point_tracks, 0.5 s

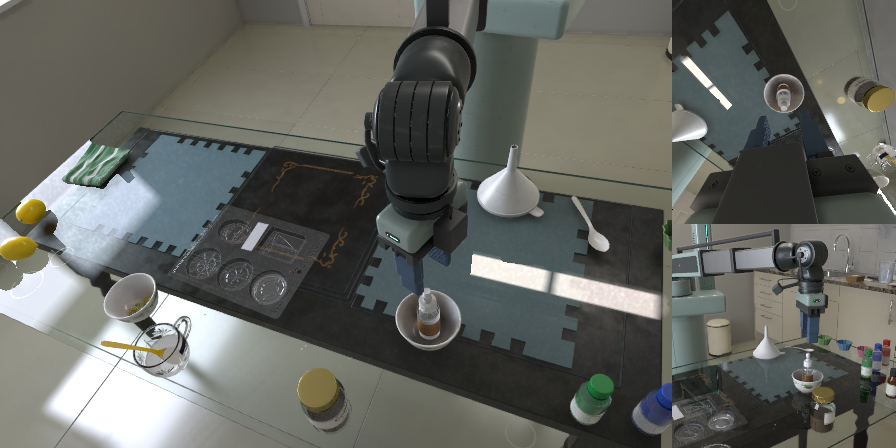R 110 54 552, 18 65 73, -69 61 -38, 44. Camera 628, -18 -65 -74
0: (421.0, 199.2, 0.464)
1: (440.8, 250.5, 0.564)
2: (408.6, 284.4, 0.540)

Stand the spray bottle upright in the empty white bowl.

0: (420.1, 186.0, 0.450)
1: (440.6, 241.1, 0.550)
2: (407.6, 275.4, 0.526)
